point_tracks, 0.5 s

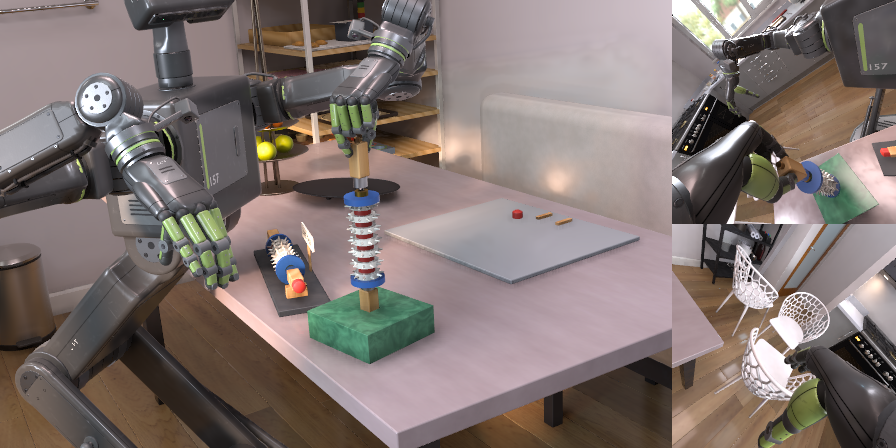R -171 50 1011, 8 95 31, 76 14 -64, 96, tips 15 -12 123, 21 106 124, 4 106 125, -13 107 122, -28 104 102. L 33 -122 1298, 7 95 30, 77 -24 59, 9, tips 16 -30 124, 16 -63 125, 7 -45 63, -10 -43 56, -22 -42 51. Base. Camera 604, -8 -95 -30
0: (181.6, 168.5, 0.975)
1: (165.1, 255.7, 1.048)
2: (226.8, 272.4, 0.974)
3: (0.015, -0.012, 0.123)
4: (0.021, 0.106, 0.124)
5: (0.004, 0.106, 0.125)
6: (-0.013, 0.107, 0.122)
7: (-0.028, 0.104, 0.102)
10: (351.2, 68.3, 1.262)
11: (363.0, 143.7, 1.307)
12: (349.0, 147.2, 1.290)
13: (0.016, -0.030, 0.124)
14: (0.016, -0.063, 0.125)
15: (0.007, -0.045, 0.063)
16: (-0.010, -0.043, 0.056)
17: (-0.022, -0.042, 0.051)
base: (0.000, 0.000, 0.000)

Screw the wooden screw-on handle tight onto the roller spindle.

0: (181.7, 167.8, 0.976)
1: (165.2, 255.1, 1.049)
2: (226.9, 271.6, 0.975)
10: (351.7, 68.3, 1.262)
11: (359.8, 142.1, 1.319)
12: (353.5, 148.6, 1.279)
13: (0.017, -0.019, 0.124)
14: (0.015, -0.075, 0.126)
15: (0.007, -0.044, 0.068)
16: (-0.010, -0.042, 0.058)
17: (-0.022, -0.041, 0.053)
